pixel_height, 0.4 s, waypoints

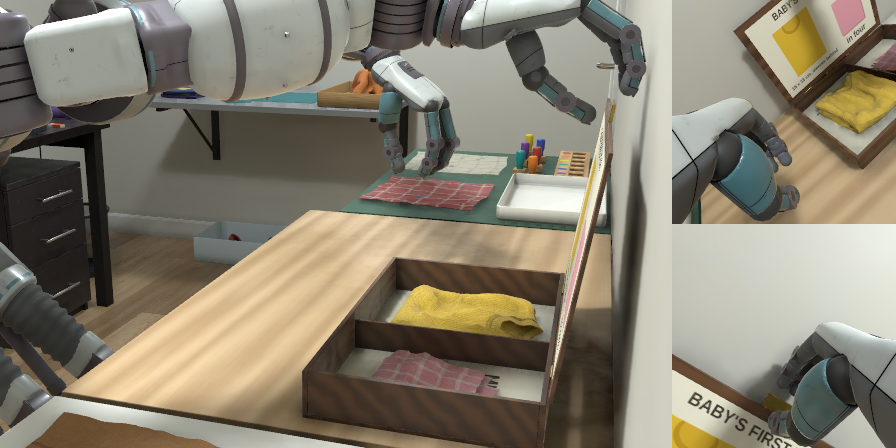R 293 106 911, 61 77 -19, 73 -64 -22, 32, tips 21 32 153, 30 84 154, 6 84 155. L 122 260 1286, 0 100 -1, -85 0 53, 28, tips 22 -34 153, 30 -82 154, 5 -82 154. Base. Camera 438, 0 27 96, 100 0 0

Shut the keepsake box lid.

R600106317500500500501t500500500i500500500m500499499 L411164175500500500499t500500500i500500500m500500500 B500500500
